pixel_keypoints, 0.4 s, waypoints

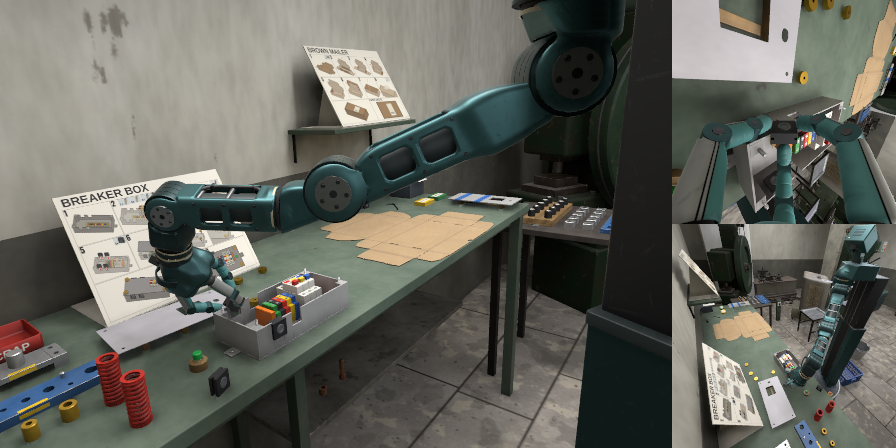R -211 144 867, 45 54 71, 75 -66 3, 35, tips 0 -26 153, 22 13 153, -22 13 152. Base. Camera 433, -6 -96 -27

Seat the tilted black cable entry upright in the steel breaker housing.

R350565500386616500398600500t500512500i490495500m511493500 B500500500
